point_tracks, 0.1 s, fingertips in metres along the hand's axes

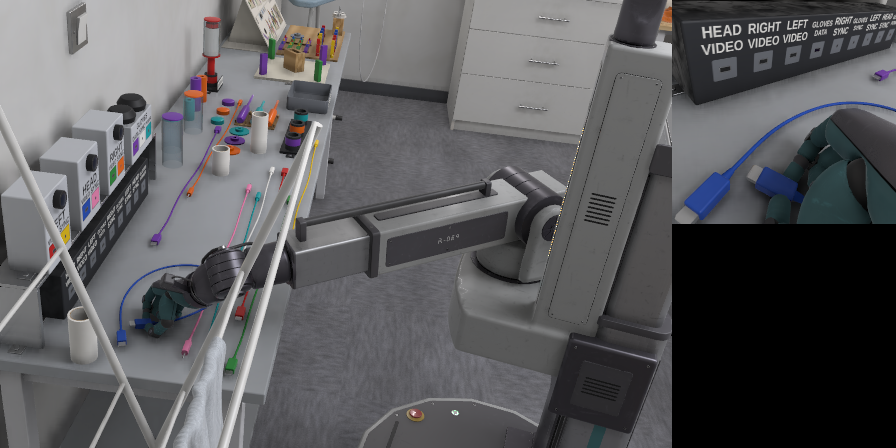R -346 191 1410, -53 82 20, -45 -47 76, 0, tips 19 34 104, 19 59 103, 6 33 76, -8 29 70, -16 30 60. Base. Camera 874, 10 -87 -48
0: (177.1, 274.4, 1.386)
1: (146.2, 331.1, 1.402)
2: (143.3, 324.8, 1.417)
3 thumb: (0.019, 0.034, 0.104)
4 index: (0.019, 0.059, 0.103)
5 middle: (0.006, 0.033, 0.076)
6 ring: (-0.008, 0.029, 0.070)
7 little: (-0.016, 0.030, 0.060)
base: (0.000, 0.000, 0.000)

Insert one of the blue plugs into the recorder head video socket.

0: (176.9, 273.4, 1.384)
1: (145.9, 330.0, 1.401)
2: (143.0, 323.7, 1.416)
3 thumb: (0.021, 0.053, 0.092)
4 index: (0.023, 0.041, 0.091)
5 middle: (0.006, 0.032, 0.072)
6 ring: (-0.008, 0.028, 0.066)
7 little: (-0.016, 0.030, 0.059)
